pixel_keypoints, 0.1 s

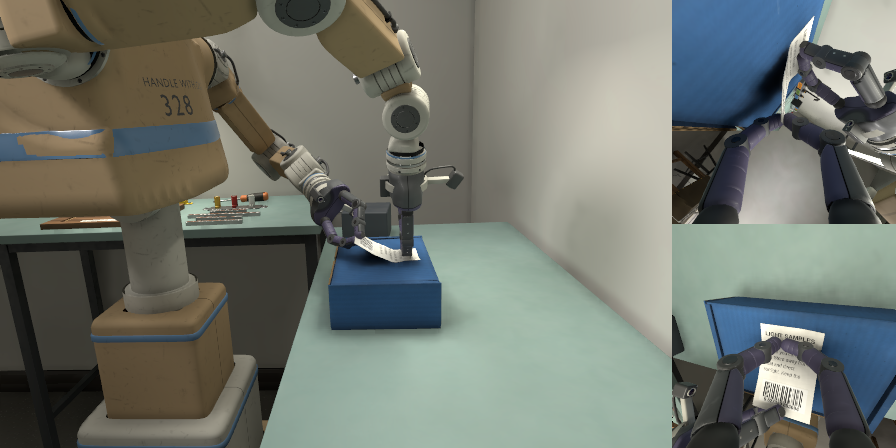R 117 41 790, 7 86 51, -5 51 -86, 0, tips 0 -11 146, 0 4 144. L 34 19 792, 41 53 -74, 57 -78 -24, 0, tips 0 6 146, 0 -7 146. Base. Camera 320, -5 -97 -24

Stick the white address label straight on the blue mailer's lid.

R568444503567532509569546497t500500500i500514507 L491464500t500503500i500497500 B500500500
